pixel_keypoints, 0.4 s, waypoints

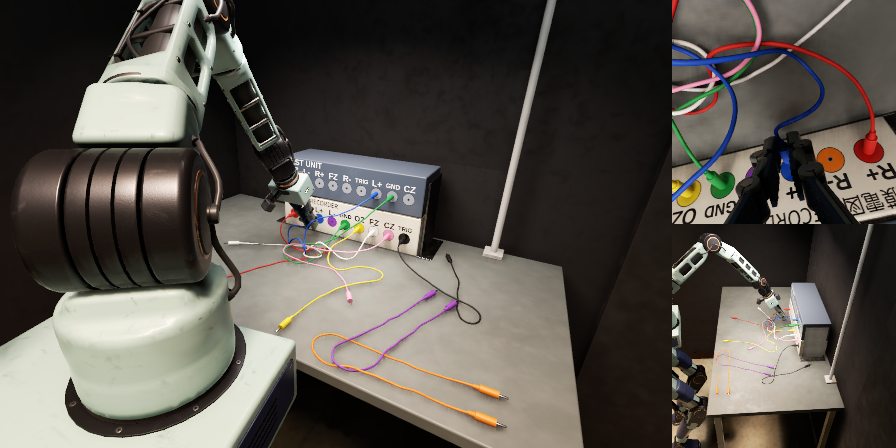R -75 -6 1007, 26 58 77, -87 -20 45, 10. Base. Camera 444, 3 -92 -39

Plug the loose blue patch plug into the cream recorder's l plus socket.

R461455509478495511472493506
